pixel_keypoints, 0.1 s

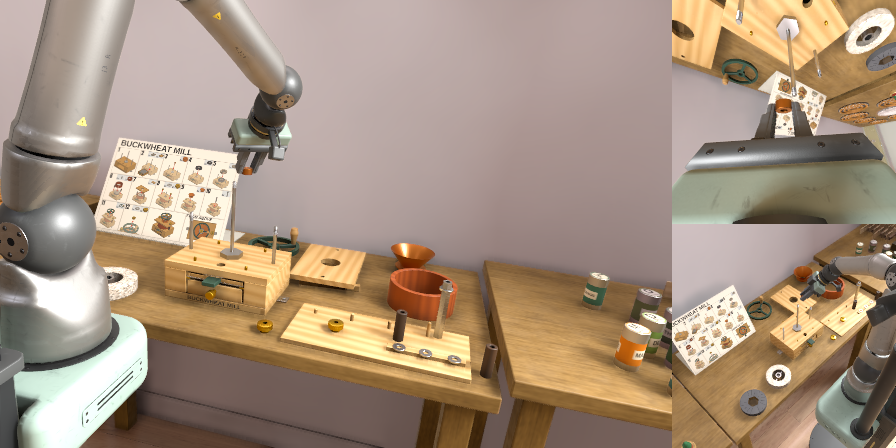R -188 -122 1012, -40 54 74, -85 7 -52, 22. Base. Camera 499, 10 -95 -30

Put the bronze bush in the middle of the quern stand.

R416356508404413501395413512
